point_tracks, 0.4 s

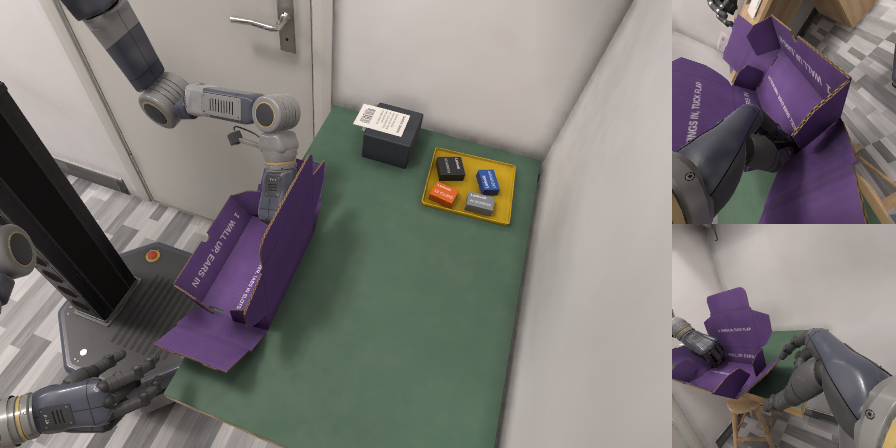R -295 206 685, 48 -26 84, 87 1 -50, 44, tips 15 -5 125, 21 74 125, 6 34 70, -12 76 122, -16 28 70. L -97 9 935, 29 58 76, 33 -81 49, 0, tips 16 -38 124, 21 -50 126, 4 -49 125, -12 -46 120, -27 -48 108. Base. Camera 1605, 2 -59 -81
0: (59.7, 408.6, 0.585)
1: (124.8, 357.3, 0.701)
2: (152.8, 364.0, 0.670)
3: (0.015, -0.005, 0.125)
4: (0.021, 0.074, 0.125)
5: (0.006, 0.034, 0.070)
6: (-0.012, 0.076, 0.122)
7: (-0.016, 0.028, 0.070)
10: (263.3, 190.4, 0.844)
11: (289.3, 223.5, 0.940)
12: (285.6, 231.4, 0.931)
13: (0.016, -0.038, 0.124)
14: (0.021, -0.050, 0.126)
15: (0.004, -0.049, 0.125)
16: (-0.012, -0.046, 0.120)
17: (-0.027, -0.048, 0.108)
base: (0.000, 0.000, 0.000)

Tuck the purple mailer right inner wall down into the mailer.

0: (94.2, 399.1, 0.644)
1: (143.8, 347.6, 0.759)
2: (173.8, 355.8, 0.731)
3: (0.015, -0.004, 0.124)
5: (0.006, 0.040, 0.064)
7: (-0.018, 0.031, 0.063)
10: (264.0, 193.4, 0.849)
11: (289.4, 225.8, 0.946)
12: (285.7, 233.8, 0.936)
13: (0.017, -0.068, 0.109)
14: (0.019, -0.030, 0.116)
15: (0.004, -0.047, 0.124)
16: (-0.011, -0.043, 0.119)
17: (-0.028, -0.048, 0.109)
